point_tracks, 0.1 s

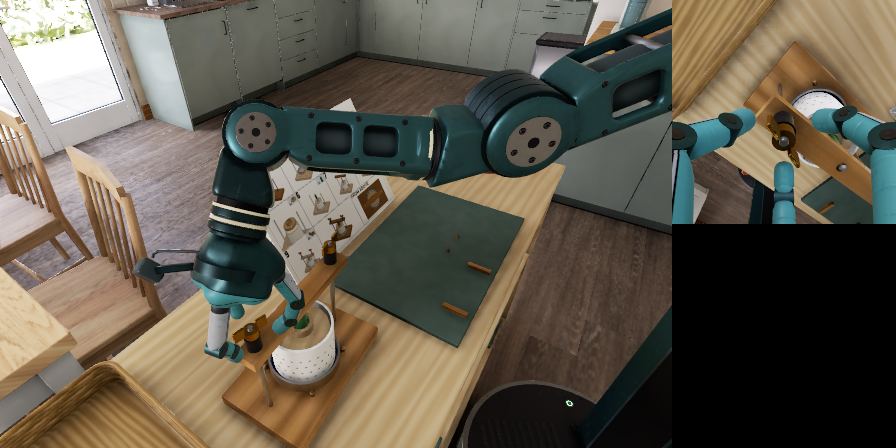R -108 132 491, -2 77 64, 35 -60 72, 54, tips 0 -36 153, 30 18 152, -30 17 152. Base. Camera 626, -3 -79 -61
0: (236.5, 260.2, 0.414)
1: (234.2, 351.1, 0.464)
2: (263.7, 305.1, 0.518)
3: (0.000, -0.036, 0.153)
4: (0.030, 0.018, 0.152)
5: (-0.030, 0.017, 0.152)
base: (0.000, 0.000, 0.000)

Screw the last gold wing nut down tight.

0: (236.7, 260.2, 0.414)
1: (238.2, 345.0, 0.471)
2: (260.6, 310.1, 0.511)
3: (0.000, -0.024, 0.152)
4: (0.021, 0.013, 0.152)
5: (-0.021, 0.012, 0.152)
base: (0.000, 0.000, 0.001)
